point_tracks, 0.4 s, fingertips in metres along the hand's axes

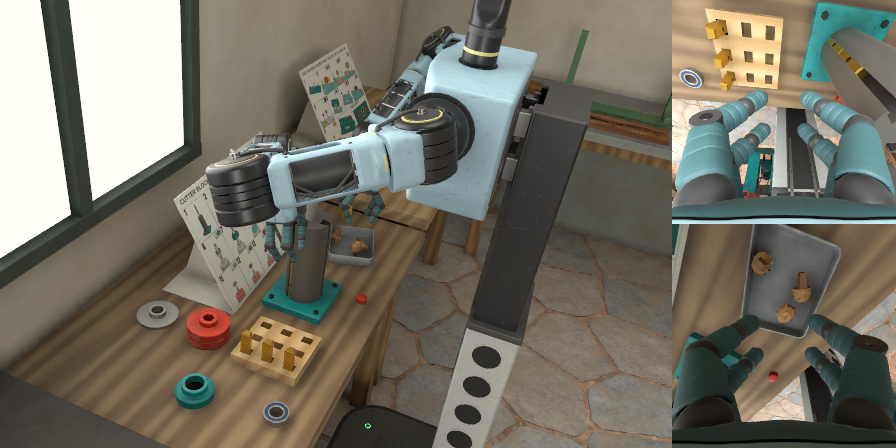R 59 -24 1599, -10 84 53, 97 -4 26, 44, tips 19 -30 131, 19 30 131, -19 30 131, -19 -30 131. L -97 53 1272, 10 87 49, 28 -49 82, 29, tips 19 22 131, 19 -23 131, -19 -22 131, -19 22 131. Base. Camera 954, 11 -84 -53
0: (363.7, 173.4, 1.535)
1: (345.9, 214.4, 1.590)
2: (369.4, 213.5, 1.607)
3 thumb: (0.019, -0.030, 0.131)
4 index: (0.019, 0.030, 0.131)
5 middle: (-0.019, 0.030, 0.131)
6 ring: (-0.019, -0.030, 0.131)
10: (280.1, 197.4, 1.214)
11: (292.2, 242.6, 1.292)
12: (284.2, 255.0, 1.252)
13 thumb: (0.019, 0.022, 0.131)
14 index: (0.019, -0.023, 0.131)
15 middle: (-0.019, -0.022, 0.131)
16 ring: (-0.019, 0.022, 0.131)
base: (0.000, 0.000, 0.000)

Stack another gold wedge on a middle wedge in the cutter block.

0: (363.7, 173.4, 1.535)
1: (345.9, 214.5, 1.591)
2: (369.4, 213.5, 1.607)
10: (290.4, 234.1, 1.208)
11: (302.3, 286.0, 1.262)
12: (280.5, 290.8, 1.242)
13 thumb: (0.019, 0.023, 0.131)
